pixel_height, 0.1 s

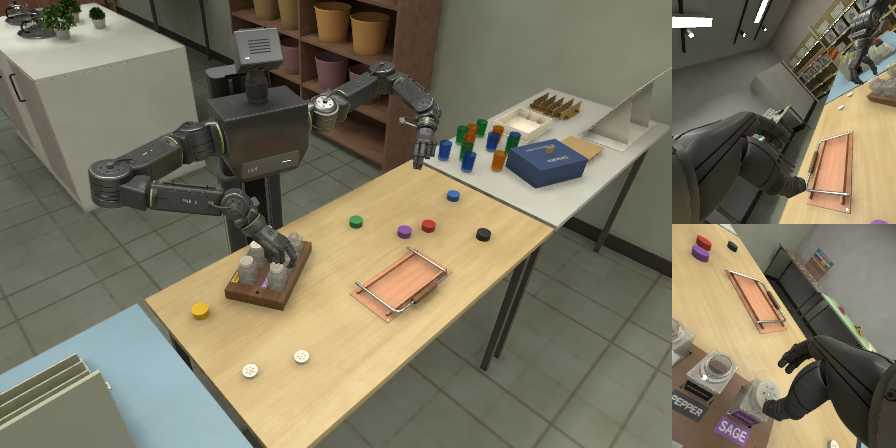R -132 845 921, 5 100 -1, 95 -5 -32, 46, tips 12 10 105, 20 68 106, 5 68 105, -8 34 55, -18 32 50. L 258 718 1214, -9 86 -49, 15 50 85, 49, tips 13 -8 105, 20 -70 105, 5 -70 105, -8 -34 55, -17 -32 50. Base. Camera 970, 1 61 79, 100 -2 0

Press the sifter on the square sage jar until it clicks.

R285261125496500491499t500500500i500500500m500500500r500500500l500500500 L416164252500500500499t500501500i500500500m500499500l500500500 B500500500
